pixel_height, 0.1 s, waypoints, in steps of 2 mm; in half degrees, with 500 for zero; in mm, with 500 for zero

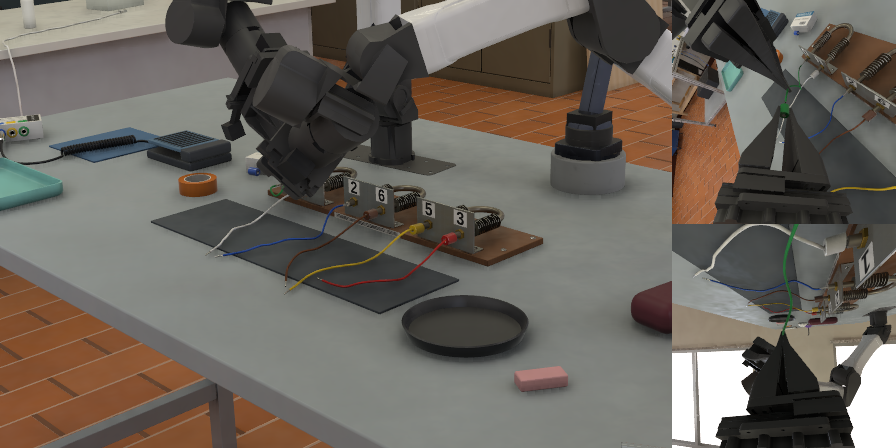R -80 371 1335, 44 59 -67, 79 10 61, 0. L -56 342 1277, -45 48 75, 70 71 -3, 11. Camera 1293, -1 33 94, 100 4 0

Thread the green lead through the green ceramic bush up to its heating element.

R282150461500500500500 L300139476500500500497
